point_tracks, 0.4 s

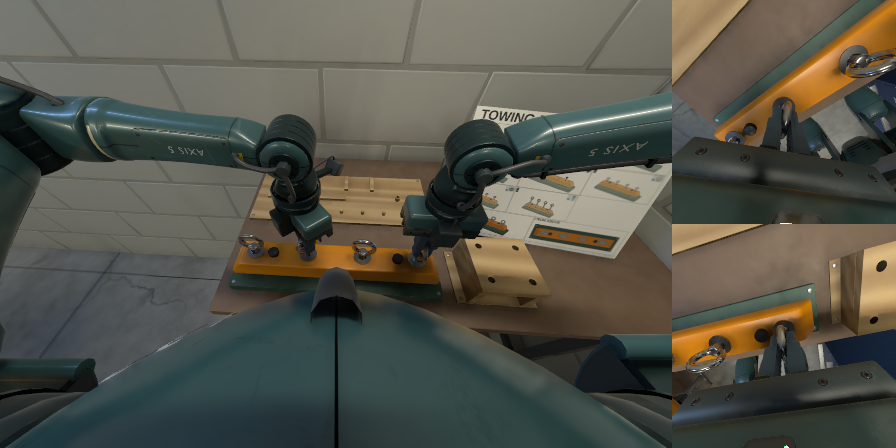R 163 48 424, 0 62 79, 100 5 -4, 9. L -56 39 433, 0 62 79, 60 63 -49, 9. Base. Head 0 52. Camera 1336, 0 -62 -79
0: (445.6, 205.6, 0.330)
1: (413.3, 248.1, 0.425)
2: (428.9, 249.0, 0.424)
10: (297.8, 199.6, 0.339)
11: (309.9, 248.1, 0.426)
12: (301.8, 238.0, 0.440)
base: (0.000, 0.000, 0.000)
head: (0.001, 0.907)

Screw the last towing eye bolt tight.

0: (445.4, 205.6, 0.330)
1: (405.2, 238.2, 0.439)
2: (437.7, 259.7, 0.410)
10: (297.7, 199.7, 0.340)
11: (303.4, 258.9, 0.413)
12: (307.7, 229.0, 0.456)
head: (0.003, 0.907)
